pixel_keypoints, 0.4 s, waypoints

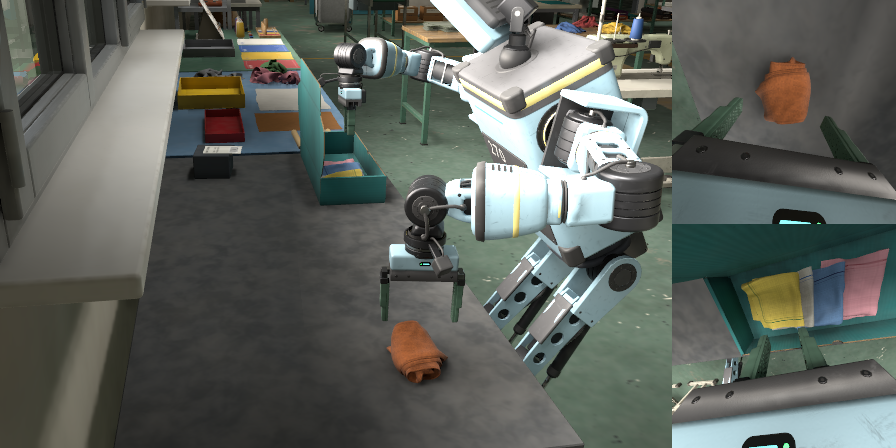R 39 -273 1986, -1 96 30, -17 -29 94, 40. L 145 154 1188, -1 92 39, -100 -2 1, 109. Base. Camera 710, 2 -92 -40

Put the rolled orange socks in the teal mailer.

R513295500514361498510356502 L587542501547639492618631510 B500500500
